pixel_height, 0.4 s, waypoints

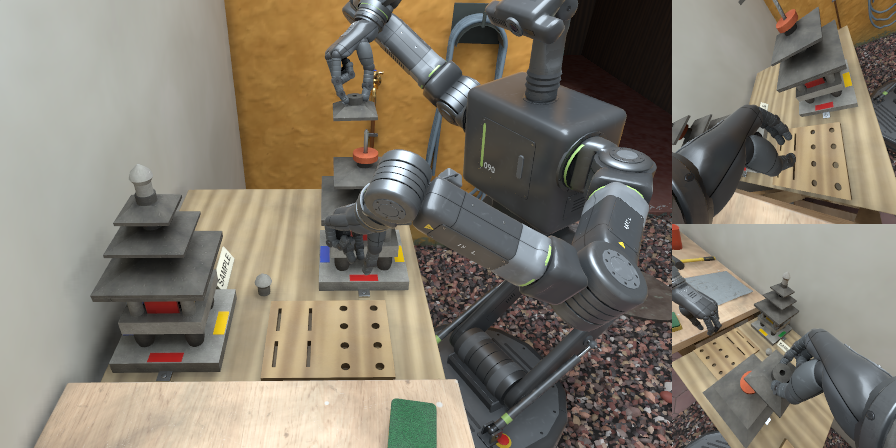R 34 333 925, 13 94 -31, -92 0 -39, 16, tips 15 24 124, 15 65 125, 6 45 62, -10 43 56, -22 41 51. L 42 503 633, 0 100 0, 46 0 -89, 20, tips 15 -29 125, 23 -64 125, 7 -64 125, -10 -40 66, -21 -39 59. Base. Camera 700, 0 56 83, 100 0 0

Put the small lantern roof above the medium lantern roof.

R366108357500499500485t501518495i502484495m500500500r500500500l500500500 L361260197500500500501t500500499i500500500m500500501r500500500l500500499 B500500500
